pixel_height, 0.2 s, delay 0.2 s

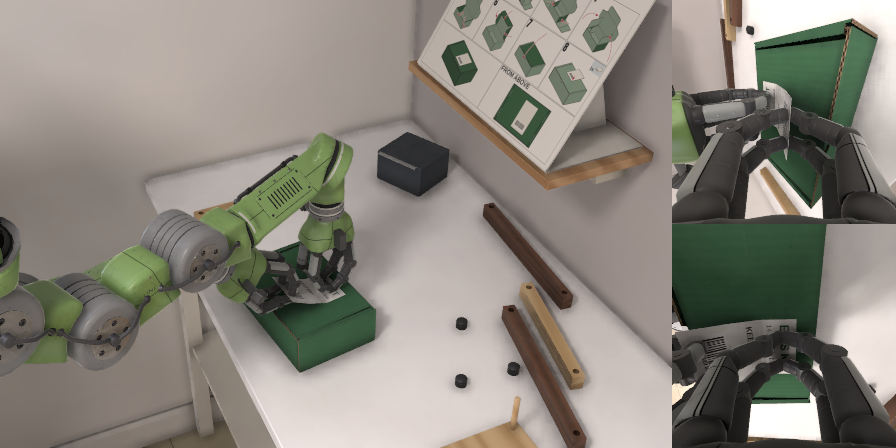R -17 1038 1241, 0 100 0, 85 0 53, 0, tips 18 -6 144, 18 3 144, -18 3 144, -18 -6 144. L -85 1020 1199, 65 64 41, -54 77 -34, 0, tips 19 9 142, 18 -2 140, -18 -2 140, -18 8 142. Base. Camera 1125, 0 59 81, 100 0 0

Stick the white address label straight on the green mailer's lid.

R326282082500500500500t500528482i500461470m500462470r500540470 L286286107500500500501t500505503i500496504m500496503r500502502
